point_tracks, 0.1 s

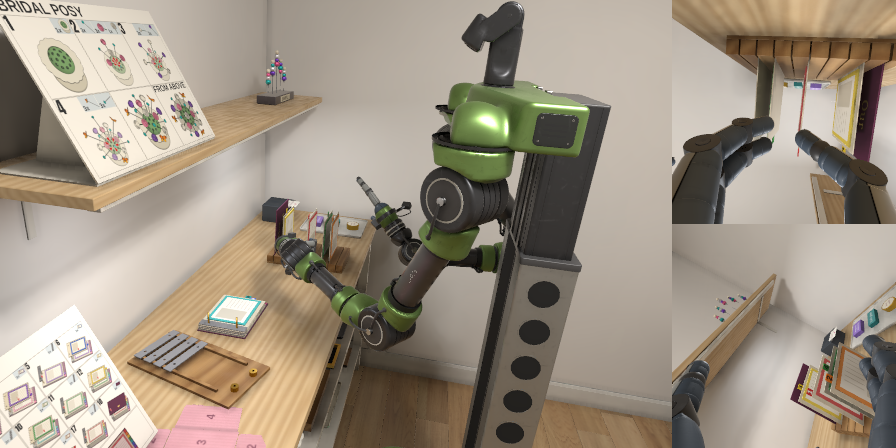R 102 -77 1526, -40 -50 77, 37 68 64, 126, tips 0 -80 142, 12 80 143, -12 79 144. L -101 61 1569, 31 -6 95, -94 -19 29, 21, tips 0 20 145, 12 -18 146, -12 -18 147. Base. Camera 760, 6 -93 -36
0: (386.1, 217.2, 1.434)
1: (359.7, 181.4, 1.480)
2: (375.0, 214.6, 1.572)
3: (0.000, -0.080, 0.142)
4: (0.012, 0.080, 0.143)
5: (-0.012, 0.079, 0.144)
10: (288.8, 245.8, 1.455)
11: (297.8, 240.7, 1.575)
12: (309.4, 243.2, 1.563)
13: (0.000, 0.020, 0.145)
14: (0.012, -0.018, 0.146)
15: (-0.012, -0.018, 0.147)
base: (0.000, 0.000, 0.000)

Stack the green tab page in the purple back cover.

0: (386.1, 217.3, 1.434)
1: (359.6, 181.4, 1.479)
2: (375.0, 214.6, 1.572)
5: (-0.012, 0.080, 0.144)
10: (297.9, 246.3, 1.478)
11: (305.9, 237.4, 1.597)
12: (317.5, 239.8, 1.586)
13: (0.000, 0.020, 0.146)
15: (-0.012, -0.018, 0.146)
